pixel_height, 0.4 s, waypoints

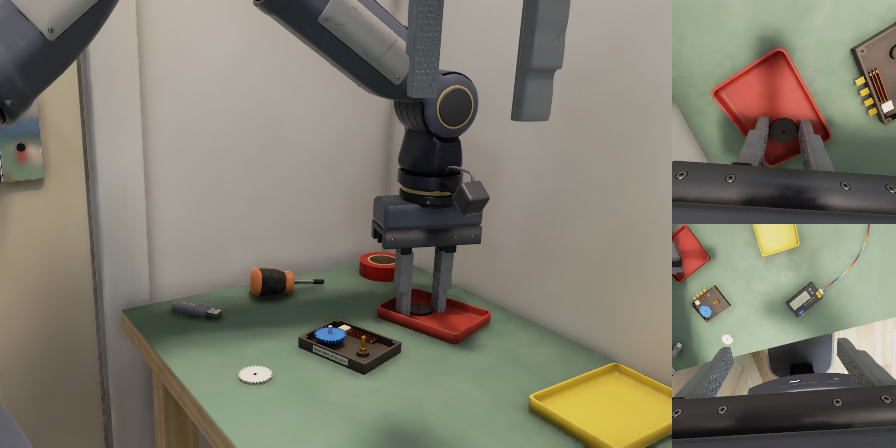R 87 39 439, 0 100 0, 39 0 -92, 110. L 106 301 711, 0 100 0, -97 0 -25, 31. Camera 319, 1 29 96, 100 -3 0

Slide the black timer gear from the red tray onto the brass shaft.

R470088280500500500500 L421298021500500500492
